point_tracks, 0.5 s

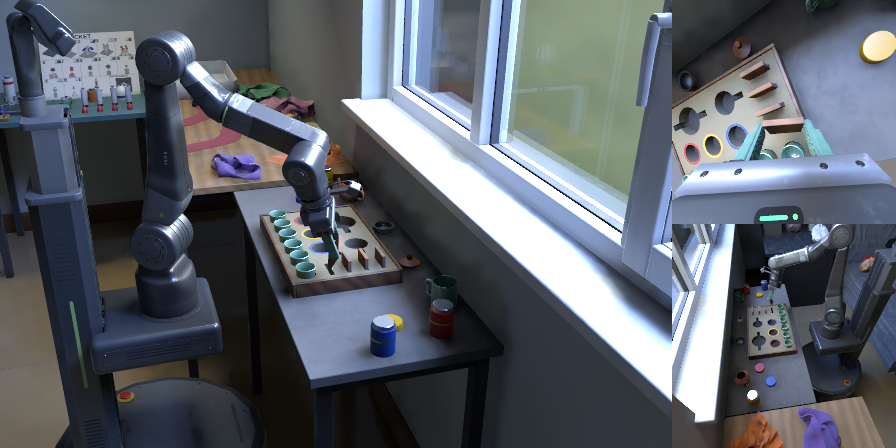R -4 46 1638, 28 74 60, -2 64 -77, 55. Base. Camera 1584, 0 -91 -42
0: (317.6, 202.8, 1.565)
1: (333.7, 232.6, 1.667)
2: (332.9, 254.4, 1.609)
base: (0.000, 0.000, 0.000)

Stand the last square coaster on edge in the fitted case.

0: (301.2, 206.3, 1.606)
1: (323.5, 235.8, 1.699)
2: (330.5, 250.2, 1.645)
